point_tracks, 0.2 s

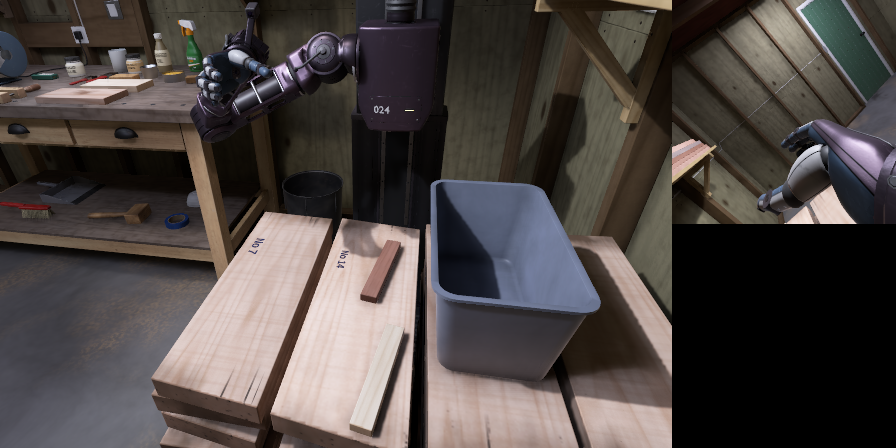R -136 -216 587, 60 48 -64, -80 32 -51, 64, tips 13 3 105, 18 78 106, 3 82 105, -10 81 102, -24 82 89. Camera 1262, -3 -85 -53
0: (208.7, 56.7, 0.664)
1: (267.0, 71.0, 0.608)
2: (213.9, 78.9, 0.566)
3: (0.013, 0.003, 0.105)
4: (0.018, 0.078, 0.106)
5: (0.003, 0.082, 0.105)
6: (-0.010, 0.081, 0.102)
7: (-0.024, 0.082, 0.089)

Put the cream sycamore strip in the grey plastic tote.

0: (215.5, 63.7, 0.653)
1: (275.1, 90.4, 0.607)
2: (221.6, 90.5, 0.557)
3: (0.013, -0.002, 0.104)
4: (0.018, 0.080, 0.106)
5: (0.003, 0.080, 0.105)
7: (-0.024, 0.081, 0.089)
